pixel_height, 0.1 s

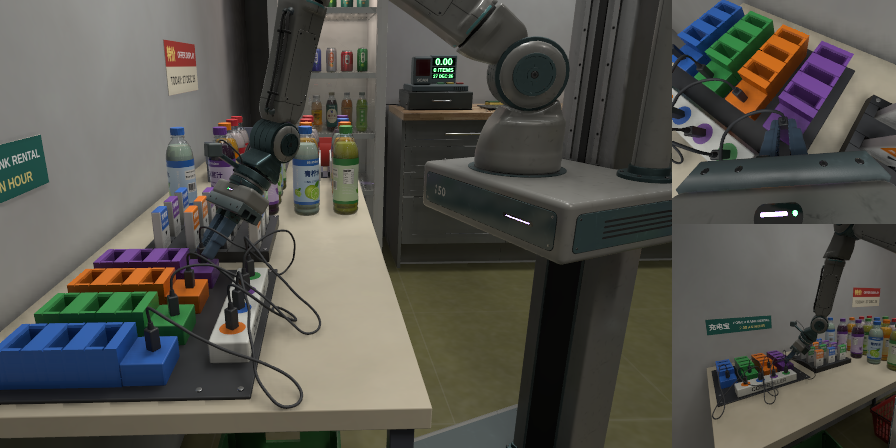R -218 296 799, -49 76 -42, -65 0 76, 12. Base. Camera 357, 0 30 95, 100 0 0

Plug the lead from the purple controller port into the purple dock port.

R207257046501500499488 B500500500
